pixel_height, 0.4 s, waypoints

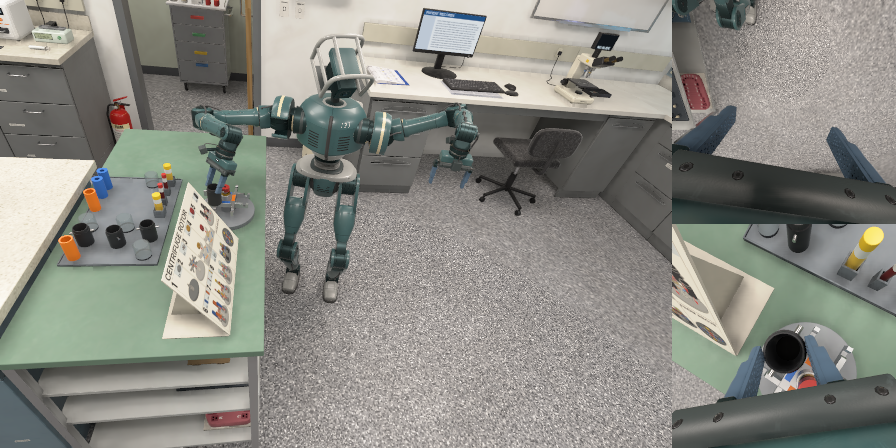R -345 860 1134, -29 90 -32, -75 -1 66, 50. L 521 749 1166, 0 100 0, 100 0 -9, 110. Base. Camera 1034, 9 65 75, 99 -13 0

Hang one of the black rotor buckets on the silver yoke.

R221191163500498500490 L446181284 B500500500
